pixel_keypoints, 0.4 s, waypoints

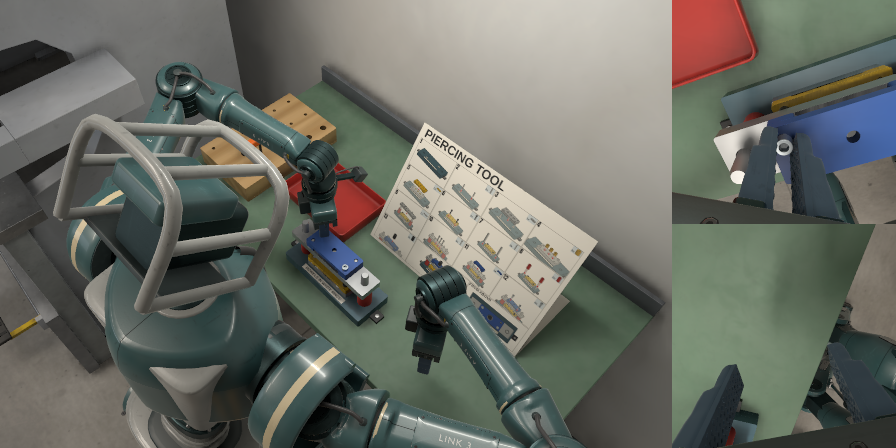R 166 224 1087, 3 60 80, -31 77 -56, 66. L -27 8 1281, 3 59 80, 18 79 -59, 12. Base. Camera 1160, -2 -60 -80

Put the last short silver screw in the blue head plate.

R597637500596654500585717500 L483451502484516499489492503 B500500500
